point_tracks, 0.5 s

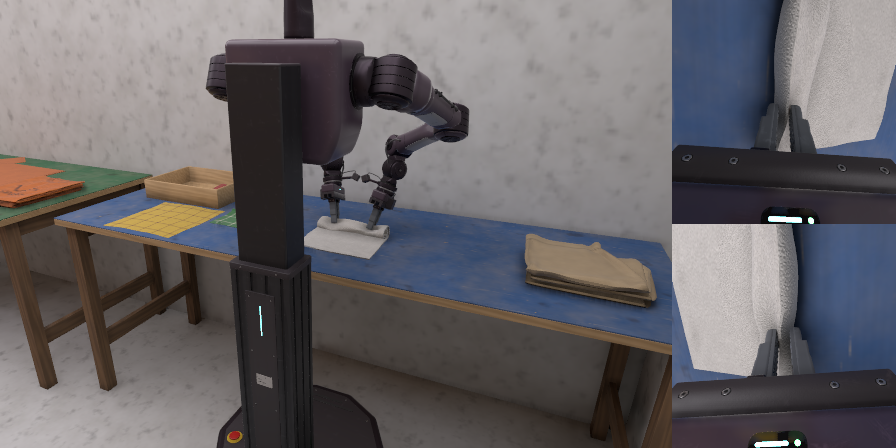R 120 7 1553, -37 92 9, 38 6 92, 12. L -2 -15 1609, 6 99 -9, -37 -6 -93, 12. Base. Camera 576, 0 -94 -35
0: (383.6, 192.2, 1.542)
1: (368.7, 224.8, 1.538)
2: (371.6, 225.3, 1.568)
10: (332.1, 185.3, 1.620)
11: (332.6, 218.6, 1.594)
12: (336.0, 219.2, 1.623)
base: (0.000, 0.000, 0.000)

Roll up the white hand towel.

0: (379.1, 189.1, 1.497)
1: (367.7, 223.3, 1.524)
2: (370.7, 221.3, 1.552)
10: (327.3, 182.1, 1.574)
11: (331.2, 216.9, 1.581)
12: (334.6, 215.3, 1.606)
